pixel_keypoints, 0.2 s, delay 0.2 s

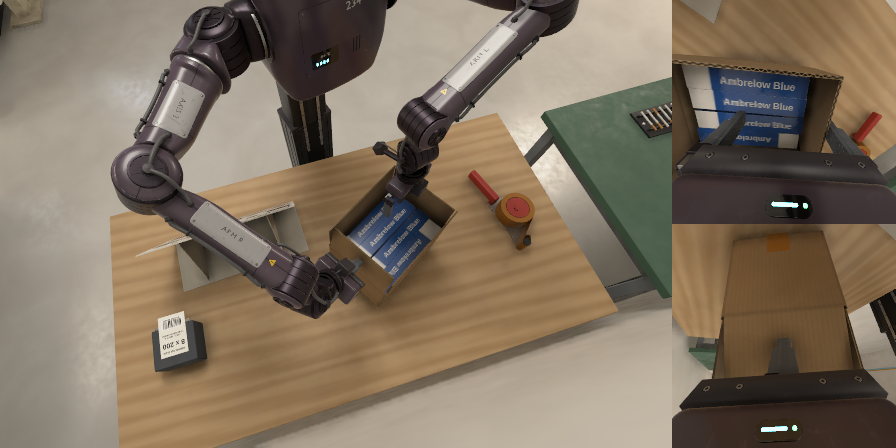R 51 100 832, 50 -21 84, -73 -62 28, 0. L 172 -70 877, 3 38 92, 68 -69 26, 110. Base. Camera 1069, -3 -38 -92

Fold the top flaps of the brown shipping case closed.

R504572547531555540523544542 L563444499571453498542501500
